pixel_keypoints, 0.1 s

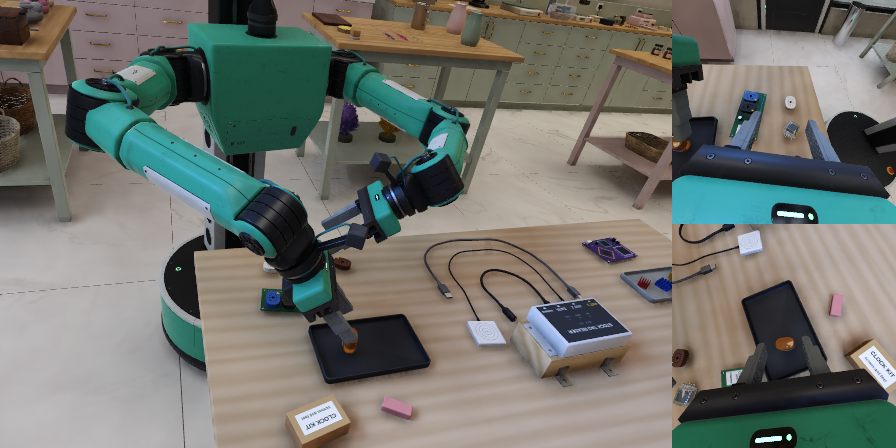R 15 146 696, 47 71 52, 7 55 -83, 50. L -10 20 816, -86 45 22, -8 -55 83, 64. Camera 566, 14 -83 -54

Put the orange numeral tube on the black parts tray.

R461527460501588466504636463 L553469500
